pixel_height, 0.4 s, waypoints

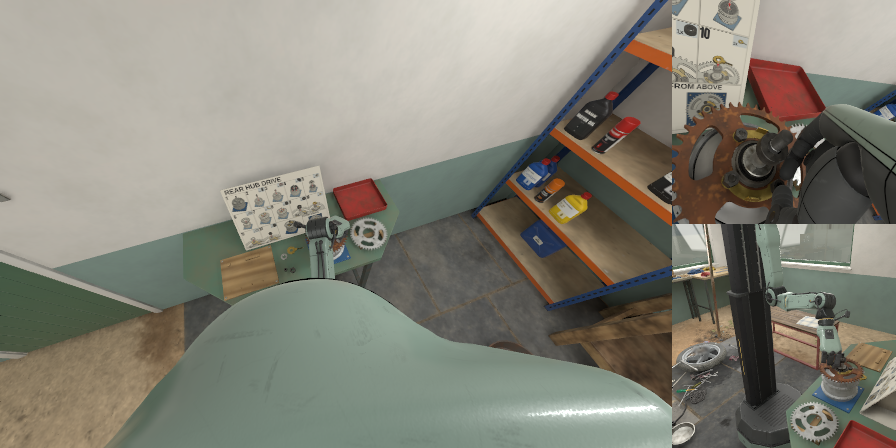R -12 846 461, -4 100 -8, 51 9 86, 1, tips 22 41 129, 25 69 131, 8 53 76, -13 50 69. Base. Head -14 58. Camera 993, 0 84 53, 100 0 0

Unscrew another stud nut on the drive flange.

R332238148500564500504t500498500i499504500m500500508r500499507 B500500500
